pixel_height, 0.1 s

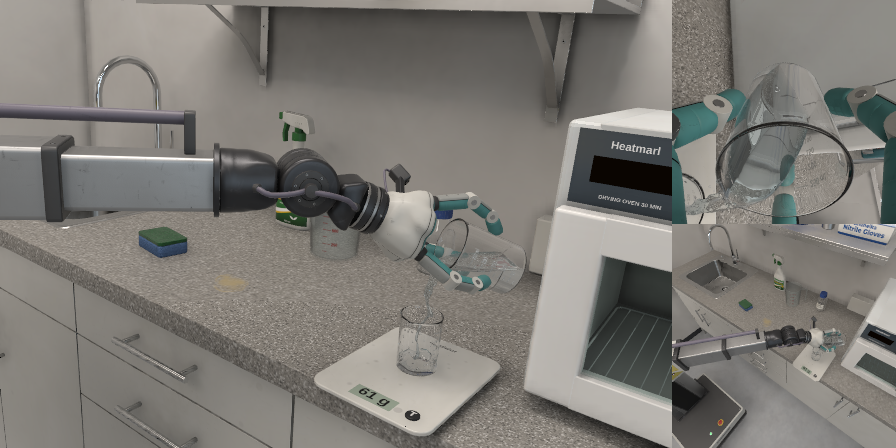R 197 244 718, 91 38 19, 36 -43 -83, 63, tips 0 -39 146, 34 20 146, -35 20 146. Camera 420, 2 29 96, 100 -7 0

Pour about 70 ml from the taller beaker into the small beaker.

R475248184501500496485t500521493i472485489m526484489
